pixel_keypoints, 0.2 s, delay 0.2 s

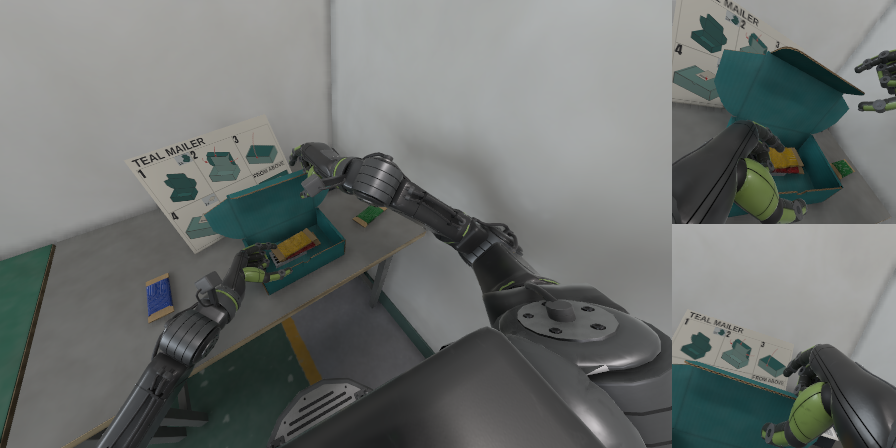R -86 -107 515, -54 28 80, -33 -94 10, 44, tips 15 6 124, 15 87 125, 6 44 74, -10 40 66, -22 40 59. L -136 82 534, 77 -12 63, 56 61 -56, 45, tips 15 -6 124, 15 -88 125, 6 -44 74, -10 -40 66, -23 -38 60. Base. Camera 576, 0 -68 -74

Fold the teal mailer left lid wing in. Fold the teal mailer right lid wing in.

R513359605485429547478394579t500500500i500501500m500500500r500500500l500500500 L336565438405556457396531451t500500500i500500500m500499499r500500500l502499499 B500500500
